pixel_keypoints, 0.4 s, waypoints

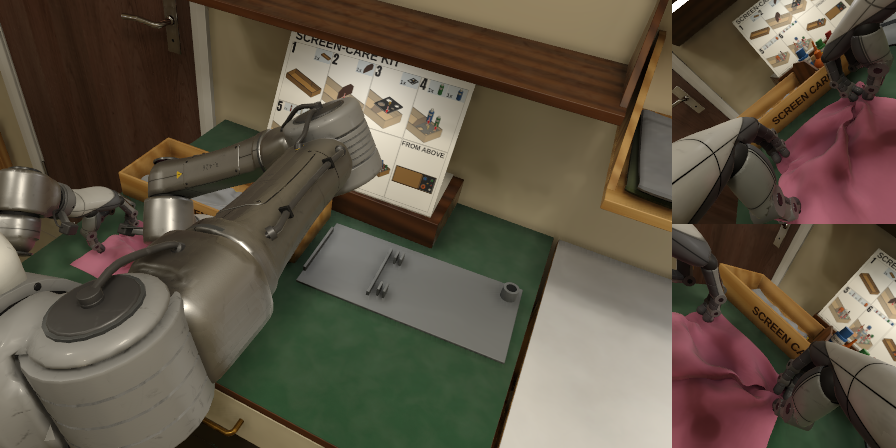R -269 74 1082, -7 73 68, 24 -65 72, 4, tips 17 41 133, 26 61 134, 6 61 134, -11 46 62. L -449 25 1108, -1 67 74, -54 62 -57, 56, tips 13 -14 133, 26 -87 135, 7 -87 135, -11 -43 71. Base. Camera 800, 9 -75 -65

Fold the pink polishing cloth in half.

R357490498360565495368547502t499492502i500505501m500506501r500498508 L260457498266535501292502497t500499501m500500500r500500500 B500500500
